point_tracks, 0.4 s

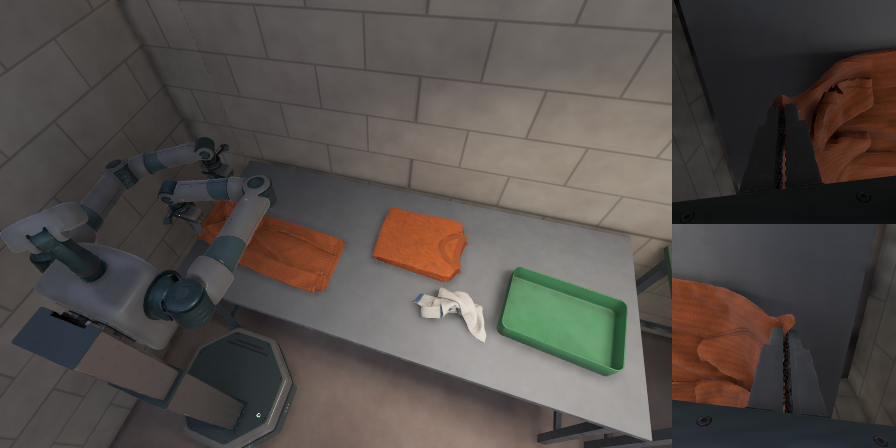R -566 34 1484, 9 57 82, -92 -26 29, 3. L -483 -145 1599, 10 57 81, 92 25 -29, 4. Base. Camera 1342, -10 -57 -81
0: (186.5, 214.1, 1.386)
1: (201.3, 231.8, 1.480)
2: (196.8, 230.3, 1.487)
10: (217.4, 172.2, 1.502)
11: (229.6, 191.2, 1.596)
12: (225.1, 190.0, 1.603)
base: (0.000, 0.000, 0.000)

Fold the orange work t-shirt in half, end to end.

0: (191.5, 208.5, 1.320)
1: (206.6, 227.4, 1.415)
2: (202.3, 226.0, 1.421)
10: (223.7, 165.0, 1.436)
11: (235.8, 185.2, 1.531)
12: (231.4, 184.1, 1.537)
base: (0.000, 0.000, 0.001)
